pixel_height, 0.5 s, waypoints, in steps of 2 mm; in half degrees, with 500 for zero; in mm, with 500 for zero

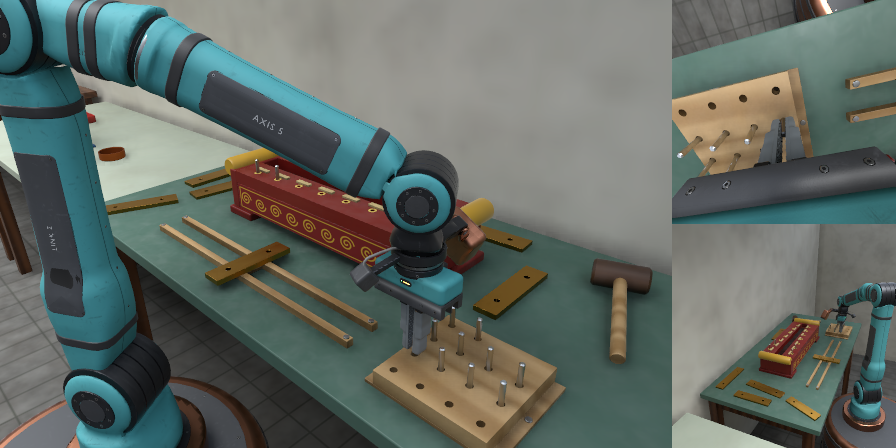R 94 467 588, 0 100 0, -69 0 72, 7. Camera 1280, -1 43 90, 100 3 0

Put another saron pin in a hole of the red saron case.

R414310431500500500493
